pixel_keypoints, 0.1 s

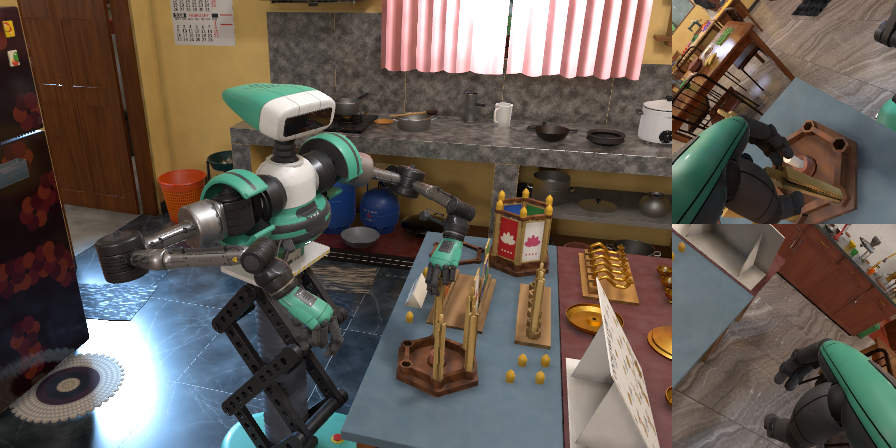R -39 243 1188, 1 92 40, 95 11 -29, 34, tips 15 22 124, 24 71 125, 6 72 125, -10 40 66, -21 39 60. L 283 174 1651, 3 93 36, 54 -32 78, 37, tips 15 -21 124, 24 -73 126, 6 -73 125, -10 -41 66, -22 -39 60. Base. Camera 1031, -2 -92 -40

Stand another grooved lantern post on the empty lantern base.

R478603500466677501494684499t500500500i500500500r500500500l501500499 L603518493606571495596586491t500501500i500499500m500500500r500500500l500501499
